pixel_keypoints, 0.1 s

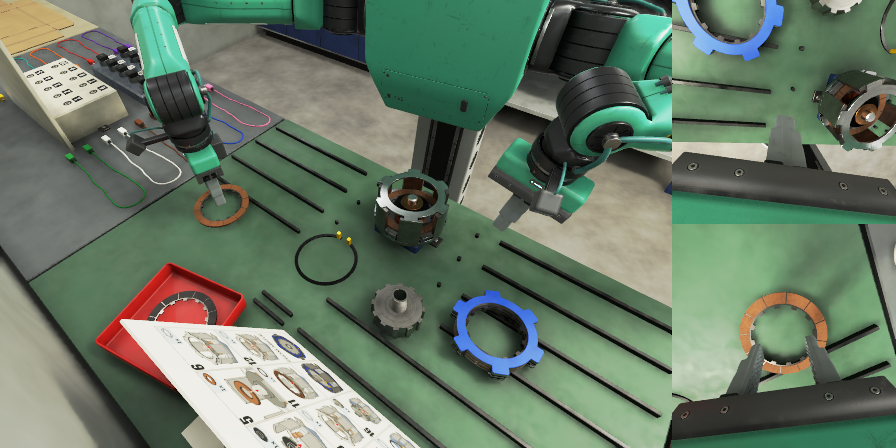R -243 -67 761, 6 64 77, -49 -65 58, 48. L 256 -5 580, -13 55 82, -75 -59 28, 0. Base. Camera 1418, -3 -66 -75

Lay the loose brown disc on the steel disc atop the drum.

R360394520387475522377445519 L712414500 B500500500
